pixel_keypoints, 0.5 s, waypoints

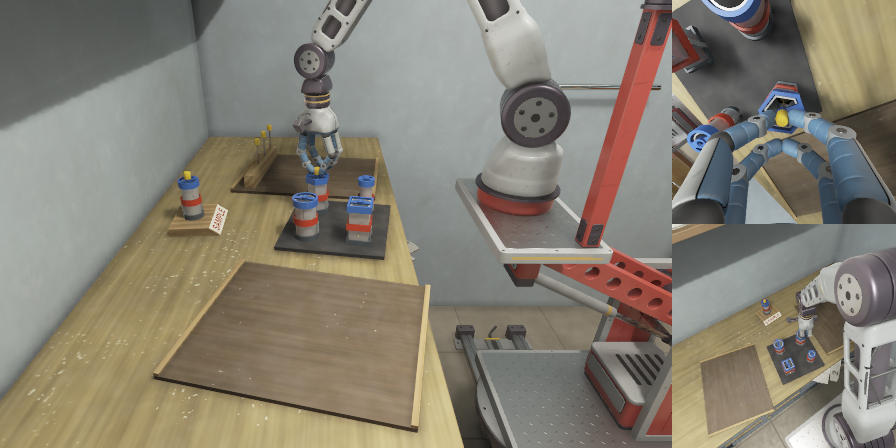R -38 -142 1116, 3 88 48, -87 -21 44, 9, tips 19 -14 146, 18 11 146, -18 4 144, -18 -8 144. Base. Camera 531, 1 -88 -48

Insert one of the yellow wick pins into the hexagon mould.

R481335495491409494477406498t500493500i500507500m500507500r500493500 B500500500
